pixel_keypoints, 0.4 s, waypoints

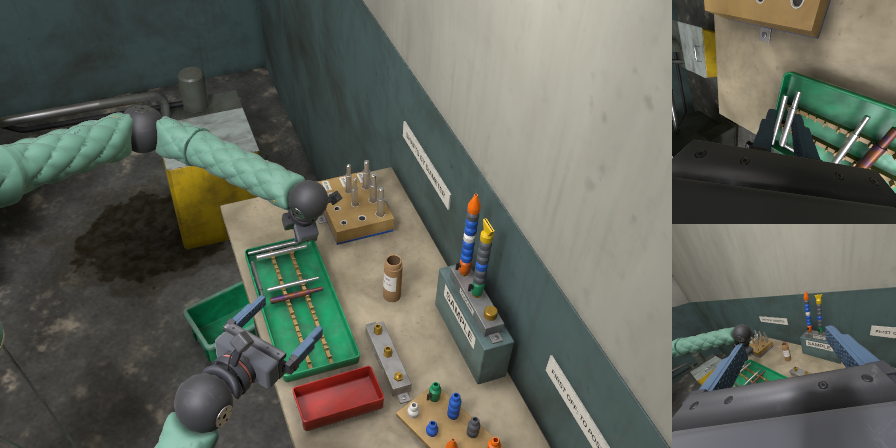R -82 160 1305, 57 -54 62, 82 38 -42, 110. L -95 19 1903, -16 35 92, 28 91 -29, 23. Base. Camera 1459, -2 -71 -71

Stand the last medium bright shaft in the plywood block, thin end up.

R405709500421616500482665500 L472508502458541500453517498 B500500500
